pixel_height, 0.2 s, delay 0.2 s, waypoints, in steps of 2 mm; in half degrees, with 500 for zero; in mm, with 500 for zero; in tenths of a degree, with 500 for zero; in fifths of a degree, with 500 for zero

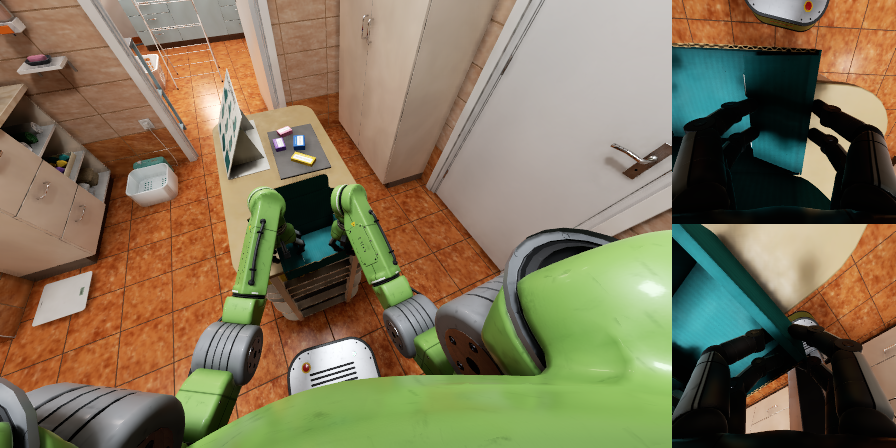R 33 687 352, 0 100 0, 96 0 -27, 9, tips 18 -13 142, 18 12 143, -18 14 143, -18 -8 141. L -165 675 328, 0 100 0, -91 0 -41, 56, tips 19 36 147, 18 -36 147, -18 -37 147, -18 37 147. Base. Head -14 57. Camera 1599, 0 84 54, 100 0 0

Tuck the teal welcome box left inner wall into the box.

R345246456500498500491t501518490i499473484m499472483r499522487 L285252459500500500491t500495500i500505500m500505500r500495500
